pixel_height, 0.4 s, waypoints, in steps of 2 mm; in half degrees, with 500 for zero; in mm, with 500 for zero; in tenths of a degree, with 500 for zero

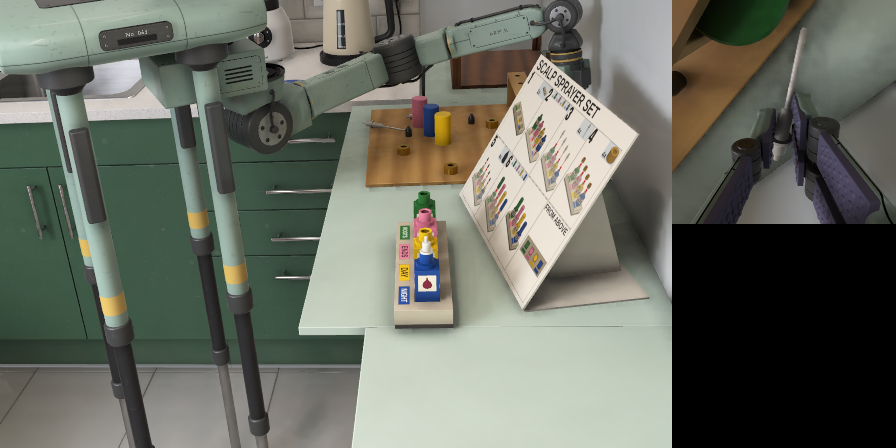R 458 649 1694, 9 99 -13, 79 0 61, 12. Base. Camera 1585, -3 44 90, 100 7 0

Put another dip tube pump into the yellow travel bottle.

R572133468502471503488
